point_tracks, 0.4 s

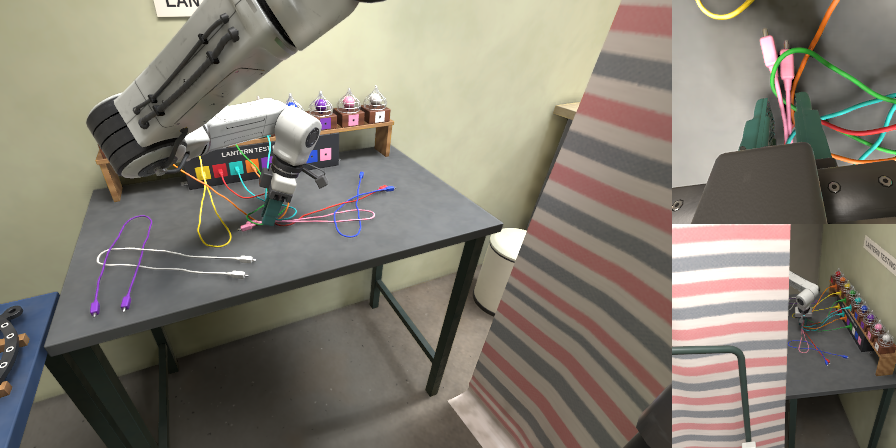R -162 -18 842, -38 81 45, -22 -55 80, 22. Base. Camera 1309, 1 -83 -56
0: (283.1, 171.8, 0.788)
1: (268.0, 220.3, 0.825)
2: (266.9, 211.0, 0.859)
base: (0.000, 0.000, 0.000)

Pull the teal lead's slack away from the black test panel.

0: (282.9, 173.2, 0.789)
1: (267.6, 219.0, 0.836)
2: (267.1, 214.5, 0.852)
